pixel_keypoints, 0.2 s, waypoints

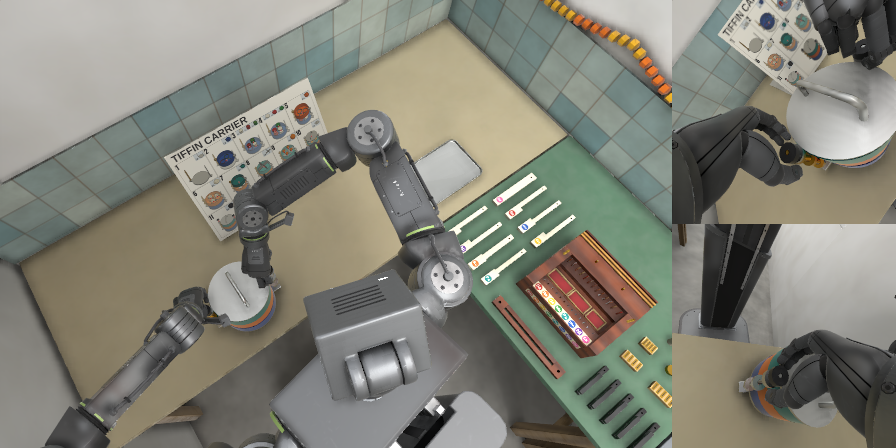R -166 108 1093, 1 26 97, -1 97 -26, 37, tips 13 14 105, 20 63 105, 5 64 105, -8 34 55, -18 33 50. L -306 201 1057, 4 48 88, 31 83 -47, 36, tips 13 -15 104, 20 -63 105, 5 -64 105, -8 -33 56, -18 -33 50. Base. Camera 2026, 0 -37 -93

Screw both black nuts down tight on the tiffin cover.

R424552502427547501435583501t500499500m500499500r500500499l500500500 L350602499376642500363611500t500501501m500500500r500500500l500500500
